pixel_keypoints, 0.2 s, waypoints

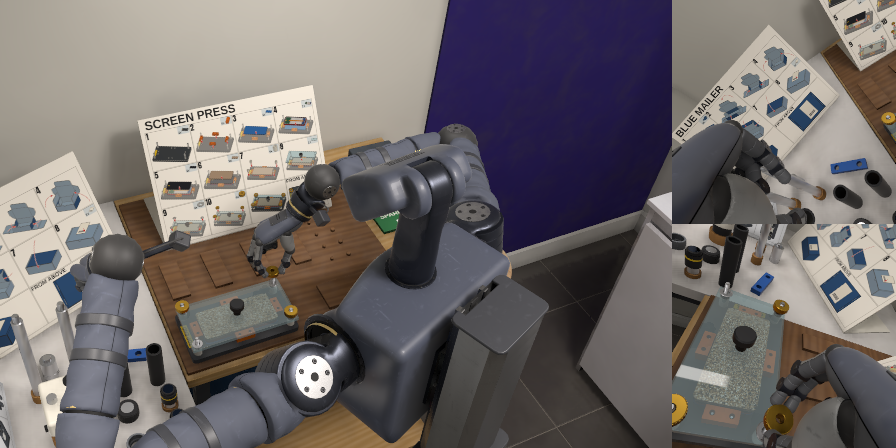R -134 96 1664, -3 86 51, -98 7 -18, 21, tips 15 29 124, 23 64 125, 7 65 125, -10 43 56, -22 41 51. L -359 124 1278, -7 73 68, 54 60 -59, 14, tips 15 -27 124, 15 -67 125, 6 -43 74, -10 -40 66, -21 -39 60. Base. Camera 1311, 7 -73 -68

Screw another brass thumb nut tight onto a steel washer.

R436496501443567500431568502t502515495i500492498m500492497r500500500l500500500 L271534500t500500500i500500500m500500499l501500500 B500500500
